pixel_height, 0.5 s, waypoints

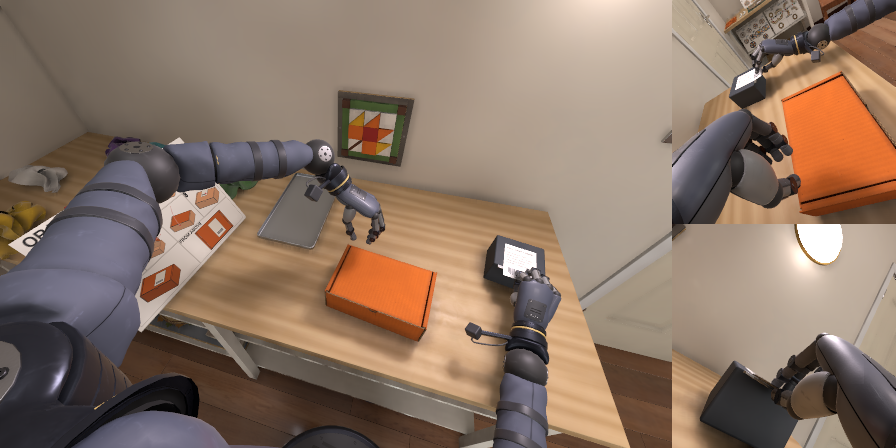R 451 578 359, 40 46 79, 20 -89 42, 0, tips 15 40 124, 21 53 126, 4 54 125, -13 51 122, -27 50 110. L 63 513 434, 2 99 -15, -97 6 22, 24, tips 15 -27 124, 21 -66 125, 4 -66 125, -13 -67 122, -27 -70 110. Base. Camera 659, 0 73 68, 100 0 0

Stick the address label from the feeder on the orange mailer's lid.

R524273107500499501500t501514495i499489496m500497499r501496498l500500500 L361236146500500500501t500500500i500500500m500500500r500500500l500500500 B500500500
